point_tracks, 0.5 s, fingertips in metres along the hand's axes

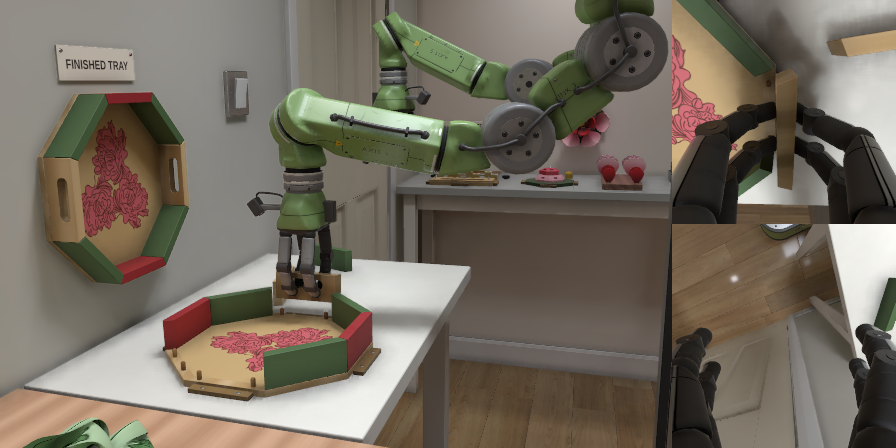R 126 -150 1482, 2 98 20, -65 16 -75, 126, tips 18 -74 147, 18 74 147, -18 74 147, -18 -74 147. L -45 96 1047, 2 98 20, 33 -19 92, 7, tips 19 11 145, 18 -12 146, -18 -12 146, -18 11 146. Base. Camera 351, -2 -98 -20
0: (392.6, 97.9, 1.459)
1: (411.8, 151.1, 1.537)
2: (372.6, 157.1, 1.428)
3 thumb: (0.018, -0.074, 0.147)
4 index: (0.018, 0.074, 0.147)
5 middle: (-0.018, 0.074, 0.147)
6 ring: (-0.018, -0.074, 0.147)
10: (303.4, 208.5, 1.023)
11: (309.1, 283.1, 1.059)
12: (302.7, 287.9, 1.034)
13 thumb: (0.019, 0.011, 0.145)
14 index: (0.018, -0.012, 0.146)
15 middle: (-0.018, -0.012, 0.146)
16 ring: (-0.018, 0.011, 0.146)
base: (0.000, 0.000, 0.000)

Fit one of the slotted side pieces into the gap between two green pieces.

0: (392.6, 97.8, 1.459)
1: (411.9, 151.1, 1.537)
2: (372.7, 157.0, 1.428)
10: (300.8, 212.2, 1.013)
11: (307.0, 287.0, 1.050)
12: (302.1, 291.1, 1.032)
13 thumb: (0.019, -0.021, 0.124)
14 index: (0.018, 0.032, 0.112)
15 middle: (-0.018, 0.033, 0.112)
16 ring: (-0.018, -0.034, 0.112)
